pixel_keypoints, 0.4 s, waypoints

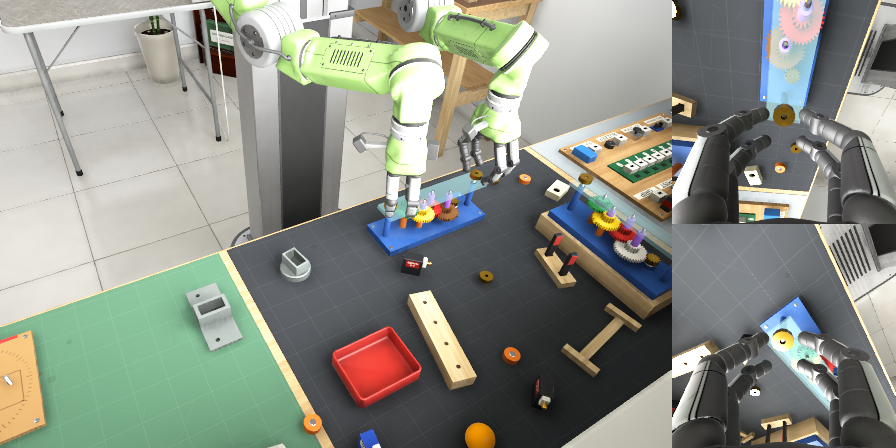R 118 -40 905, -1 73 68, 9 -68 73, 31, tips 19 -24 147, 18 24 146, -18 23 147, -18 -23 146. L 298 -111 995, -2 71 71, -58 -58 57, 32, tips 18 24 146, 18 -24 146, -18 -23 146, -18 23 146. Base. Camera 688, 6 -72 -69

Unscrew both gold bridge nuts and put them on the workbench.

R567390490546480496571466480t500500500i500500500m500501500r500500500 L661347492648415491646434487t500500500i500500500m500499500r500500500 B500500500
